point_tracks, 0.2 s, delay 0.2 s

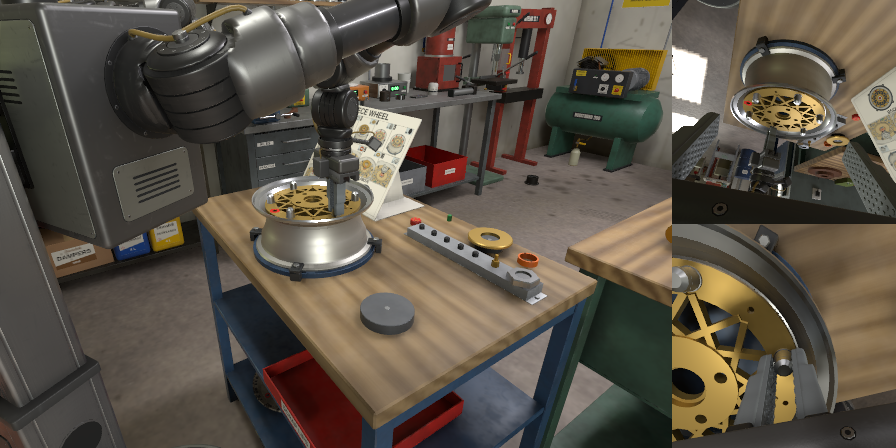R 0 -36 866, 1 90 43, 49 37 -79, 16. L -267 -305 1042, 44 89 -9, 72 -30 62, 110. Base. Camera 477, -1 -90 -43
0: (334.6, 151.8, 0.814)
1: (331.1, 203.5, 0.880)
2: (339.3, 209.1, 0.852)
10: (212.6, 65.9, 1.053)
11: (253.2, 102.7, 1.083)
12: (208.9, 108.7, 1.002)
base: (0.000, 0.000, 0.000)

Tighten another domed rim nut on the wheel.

0: (334.6, 152.3, 0.815)
1: (337.1, 205.1, 0.874)
2: (333.2, 208.5, 0.858)
10: (212.6, 65.8, 1.053)
11: (253.3, 102.6, 1.083)
12: (208.9, 108.5, 1.002)
